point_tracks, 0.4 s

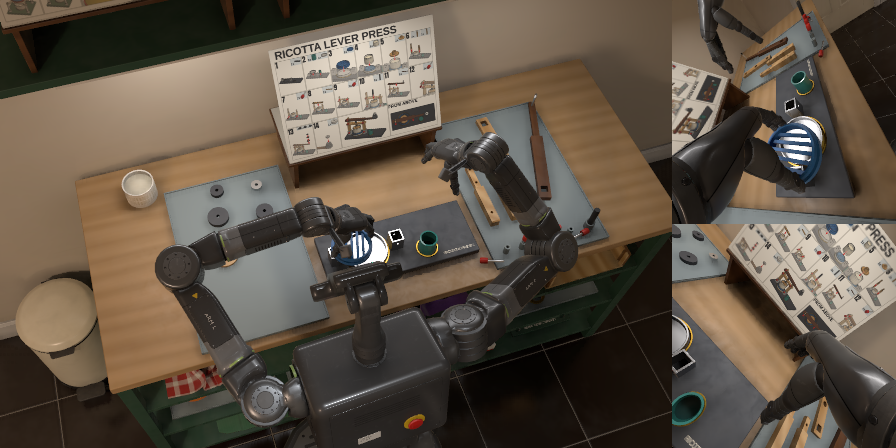R 259 -122 1857, -1 52 86, -57 -71 42, 96, tips 15 -12 123, 21 106 124, 4 106 125, -13 107 122, -28 104 102. L 39 45 1828, -1 52 85, -81 50 -31, 88, tips 15 5 125, 24 -98 126, 6 -99 126, -10 -43 56, -22 -42 51. Base. Camera 1708, 1 -51 -86
0: (446.7, 144.3, 1.754)
1: (454.8, 189.9, 1.833)
2: (425.3, 158.0, 1.881)
3: (0.015, -0.012, 0.123)
4: (0.021, 0.106, 0.124)
5: (0.004, 0.106, 0.125)
6: (-0.013, 0.107, 0.122)
7: (-0.028, 0.104, 0.102)
10: (352.4, 215.5, 1.726)
11: (332.9, 252.8, 1.811)
12: (368.5, 230.4, 1.845)
13: (0.015, 0.005, 0.125)
14: (0.024, -0.098, 0.126)
15: (0.006, -0.099, 0.126)
16: (-0.010, -0.043, 0.056)
17: (-0.022, -0.042, 0.051)
base: (0.000, 0.000, 0.000)

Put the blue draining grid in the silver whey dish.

0: (446.7, 144.2, 1.754)
1: (454.7, 189.8, 1.833)
2: (425.2, 158.0, 1.881)
10: (367.7, 214.2, 1.767)
11: (350.5, 249.3, 1.855)
12: (379.9, 229.6, 1.885)
13: (0.015, -0.014, 0.128)
14: (0.023, -0.088, 0.127)
15: (0.006, -0.090, 0.126)
